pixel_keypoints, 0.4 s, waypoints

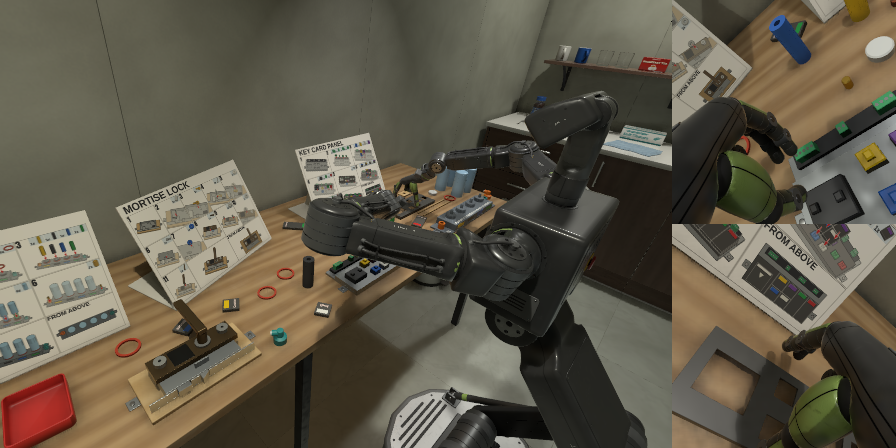R 295 -102 1533, -7 87 49, -70 -39 60, 96, tips 15 -11 123, 24 105 125, 7 105 125, -10 40 66, -21 39 60. L 46 78 1071, -6 87 50, 71 39 -59, 28, tips 15 -25 125, 24 -68 125, 7 -68 125, -10 -40 66, -22 -39 59. Base. Camera 703, 7 -86 -50

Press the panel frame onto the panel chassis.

R572433511578480511556465510t500500500i500500500m500499500r500500500l500500500 L518485500520542503510534498t500500500i500501500m500501500r500500500l500500500 B500500500
